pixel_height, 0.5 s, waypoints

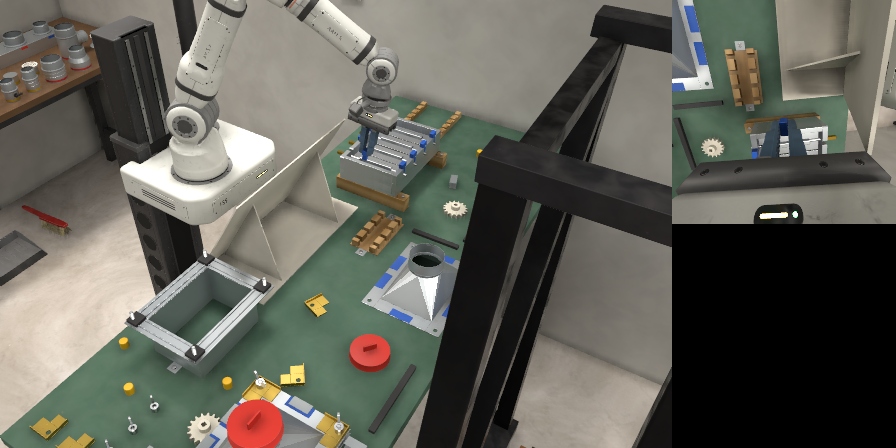R 69 856 1317, -14 99 0, -85 -12 52, 11. Base. Camera 1051, -1 64 77, 100 1 0

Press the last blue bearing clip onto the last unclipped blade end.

R353130182500502487489 B500500500
